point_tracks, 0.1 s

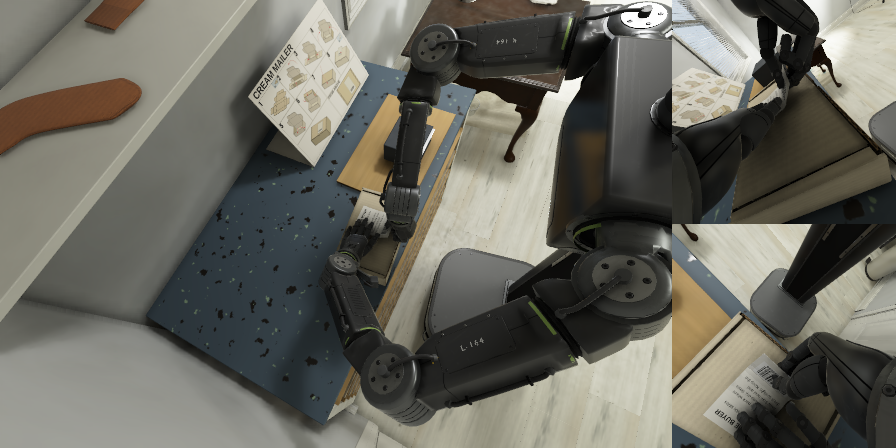R 143 5 928, -45 12 89, 80 49 34, 0, tips 12 34 104, 19 41 105, 6 41 105, -9 36 47, -18 35 43. L 73 81 953, 21 33 92, -23 93 -28, 27, tips 46 -87 62, 22 -121 80, 4 -131 82, -14 -123 80, -33 -99 76. Base. Camera 1759, -14 -40 -91
0: (418.9, 219.1, 0.822)
1: (386.1, 223.0, 0.925)
2: (391.7, 226.7, 0.932)
3: (0.012, 0.034, 0.104)
4: (0.019, 0.041, 0.105)
5: (0.006, 0.041, 0.105)
6: (-0.009, 0.036, 0.047)
7: (-0.018, 0.035, 0.043)
10: (355.2, 240.2, 0.842)
11: (360.1, 261.1, 0.946)
12: (363.8, 244.7, 0.960)
13: (0.046, -0.087, 0.062)
14: (0.022, -0.121, 0.080)
15: (0.004, -0.131, 0.082)
16: (-0.014, -0.123, 0.080)
17: (-0.033, -0.099, 0.076)
base: (0.000, 0.000, 0.000)

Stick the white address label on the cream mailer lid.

0: (418.9, 219.1, 0.822)
1: (386.1, 223.1, 0.925)
2: (391.7, 226.7, 0.932)
3: (0.013, 0.047, 0.098)
4: (0.017, 0.035, 0.103)
5: (0.004, 0.033, 0.100)
7: (-0.018, 0.034, 0.043)
10: (355.8, 240.7, 0.849)
11: (360.7, 261.6, 0.953)
12: (364.1, 245.9, 0.966)
14: (0.022, -0.121, 0.081)
15: (0.004, -0.129, 0.085)
16: (-0.015, -0.121, 0.082)
17: (-0.033, -0.103, 0.072)
